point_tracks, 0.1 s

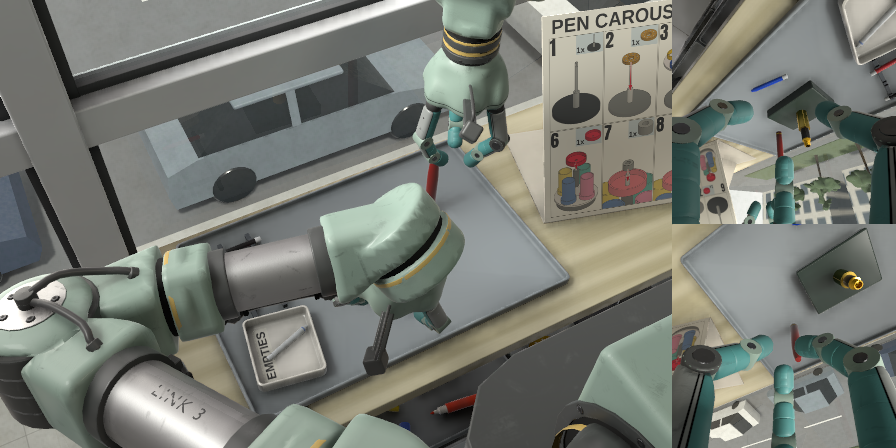R 144 -89 920, 2 63 78, -84 -41 36, 22, tips 0 -19 147, 16 10 147, -17 9 147. L 66 69 840, 5 23 97, -97 26 -1, 60, tips 0 38 147, 32 -19 147, -33 -19 147. Base. Camera 832, -2 -63 -78
0: (466.0, 70.0, 0.826)
1: (471.0, 155.4, 0.912)
2: (439.5, 142.1, 0.927)
3: (0.000, -0.019, 0.147)
4: (0.016, 0.010, 0.147)
5: (-0.017, 0.009, 0.147)
10: (398.7, 267.2, 0.724)
11: (360.5, 296.0, 0.840)
12: (430.9, 277.2, 0.840)
13: (0.000, 0.038, 0.147)
14: (0.032, -0.019, 0.147)
15: (-0.033, -0.019, 0.147)
base: (0.000, 0.000, 0.000)

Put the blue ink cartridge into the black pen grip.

0: (466.8, 69.8, 0.827)
1: (471.8, 155.3, 0.912)
2: (440.0, 141.9, 0.928)
10: (444.6, 251.9, 0.719)
11: (386.1, 275.7, 0.832)
12: (458.8, 284.8, 0.834)
13: (0.000, 0.037, 0.147)
